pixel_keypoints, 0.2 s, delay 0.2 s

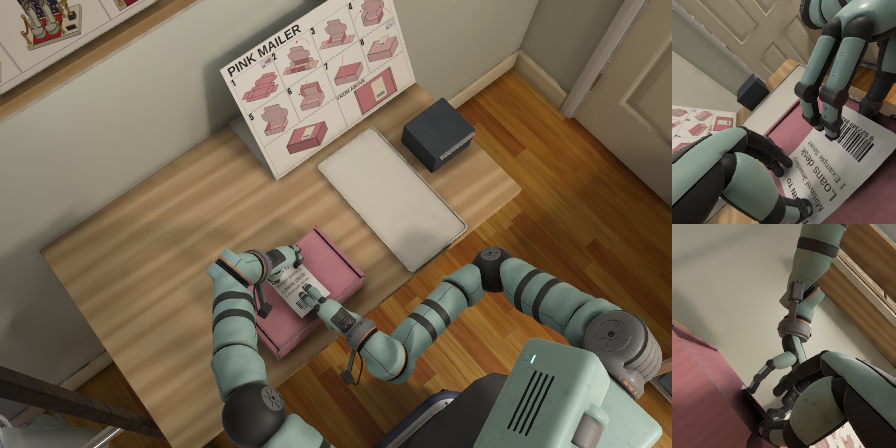R -51 149 1301, -53 -28 80, -51 -64 -57, 27, tips 13 18 104, 18 57 105, 3 57 105. L -103 96 1335, 0 37 93, -71 65 -26, 36, tips 13 -15 104, 18 -64 105, 3 -63 105. Base. Camera 2222, 0 -37 -93

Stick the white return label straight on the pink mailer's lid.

R512654492485627492473609495t500502501i500500500m500499500 L444541504440583504458558503t500499500i499499500m500497501 B500500500
